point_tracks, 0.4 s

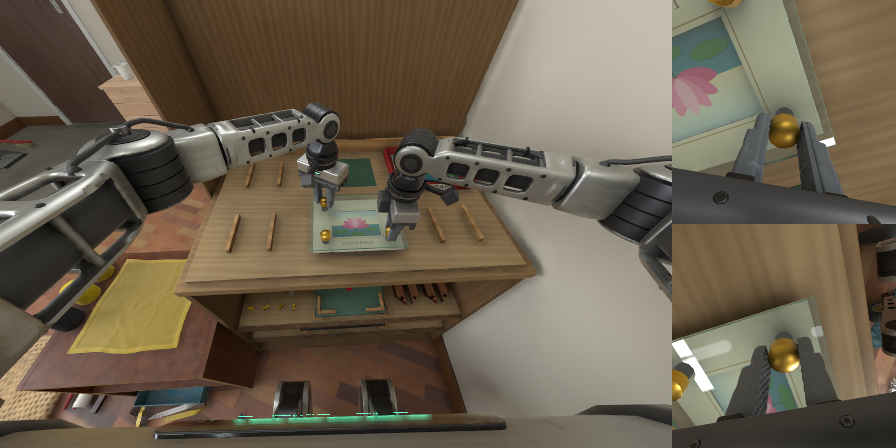R 131 15 530, 0 63 77, -3 77 -63, 25. L -30 -62 593, 0 63 78, -86 -39 32, 25. Base. Camera 1272, 0 -63 -78
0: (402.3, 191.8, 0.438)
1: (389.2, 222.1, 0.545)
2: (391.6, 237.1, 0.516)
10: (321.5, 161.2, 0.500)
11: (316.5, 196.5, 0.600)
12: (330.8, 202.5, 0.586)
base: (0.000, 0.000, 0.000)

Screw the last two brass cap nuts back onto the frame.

0: (402.3, 191.8, 0.438)
1: (383.1, 220.5, 0.548)
2: (398.2, 238.8, 0.513)
10: (321.7, 161.6, 0.501)
11: (313.3, 199.6, 0.594)
12: (334.4, 199.9, 0.593)
